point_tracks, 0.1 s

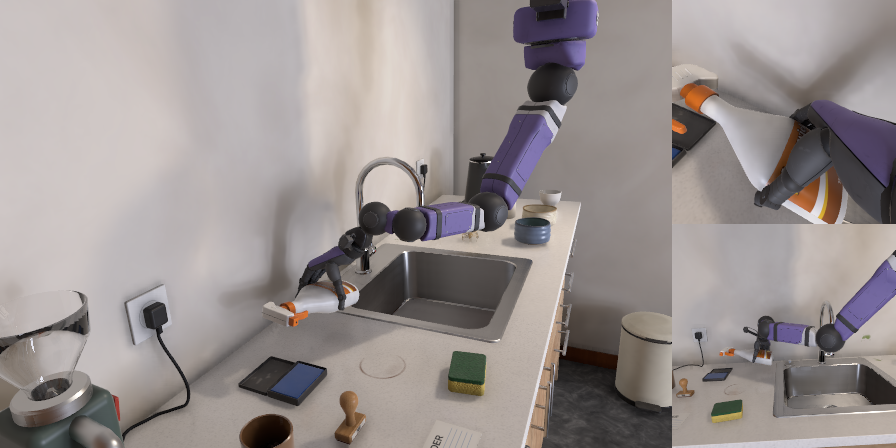R -40 178 1103, -12 99 0, -85 -10 52, 93, tips 15 -13 121, 21 102 119, 4 96 123, -12 100 119, -28 102 97. Base. Camera 562, -7 -96 -28
0: (323.8, 248.1, 1.103)
1: (338.4, 303.5, 1.074)
2: (298.3, 294.5, 1.133)
3: (0.015, -0.013, 0.121)
4: (0.021, 0.102, 0.119)
5: (0.004, 0.096, 0.123)
6: (-0.012, 0.100, 0.119)
7: (-0.028, 0.102, 0.097)
base: (0.000, 0.000, 0.000)

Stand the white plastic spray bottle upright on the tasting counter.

0: (326.6, 243.1, 1.111)
1: (334.3, 297.7, 1.072)
2: (298.6, 289.0, 1.126)
3: (0.013, 0.016, 0.122)
4: (0.020, 0.074, 0.123)
5: (0.005, 0.078, 0.123)
6: (-0.012, 0.094, 0.120)
7: (-0.028, 0.102, 0.098)
